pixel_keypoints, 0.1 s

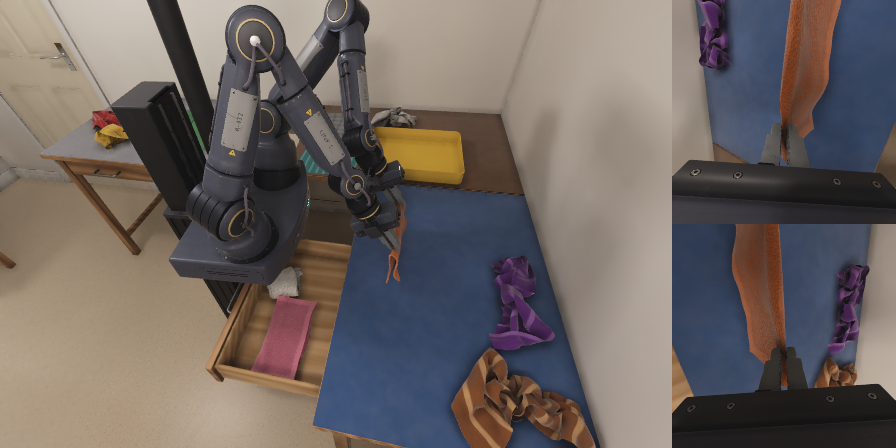R 147 52 812, 55 65 52, 81 -26 -53, 6. L 181 -65 925, 55 65 53, -81 26 52, 7. Base. Camera 1589, -5 -69 -72

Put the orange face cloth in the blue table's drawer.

R533489485550539488562534483 L541426486555473489567468484 B500500500
